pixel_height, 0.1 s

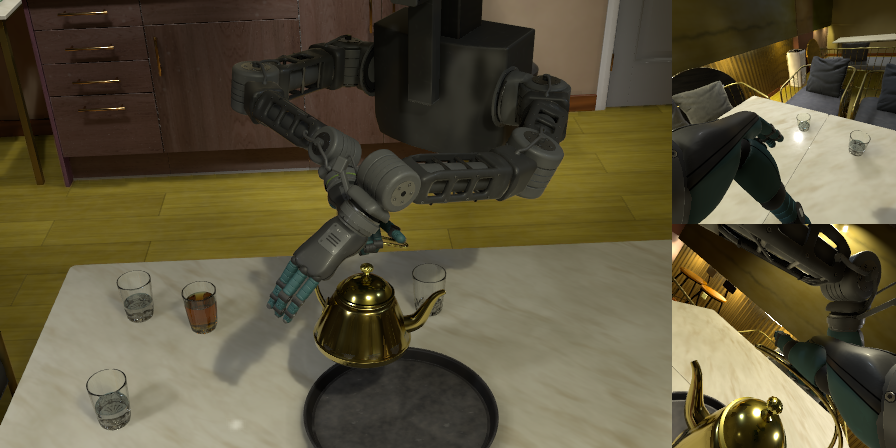R 18 809 1184, 5 88 -47, 23 -47 -85, 0, tips 63 96 80, 22 57 82, 5 55 82, -12 48 77. L -88 781 1084, -33 91 25, 62 1 78, 96, tips 15 12 123, 21 -106 124, 4 -106 125, -13 -107 122. Camera 1122, -2 52 85, 100 4 0

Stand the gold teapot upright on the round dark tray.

R367264311499499500500t500501499i500500499m500501500r500501500 L299286342t500500500i500500500m500500500r500499500
